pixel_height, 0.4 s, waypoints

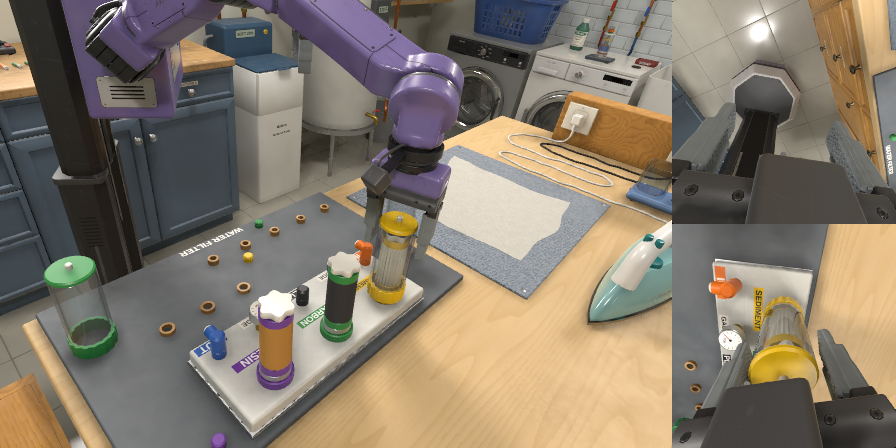R 117 358 497, 0 100 0, 89 0 -46, 66. L -61 262 1052, 0 100 0, 22 0 -98, 94. Base. Camera 509, 5 56 83, 100 -8 0

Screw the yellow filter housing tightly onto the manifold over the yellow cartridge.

R396238152500440500483
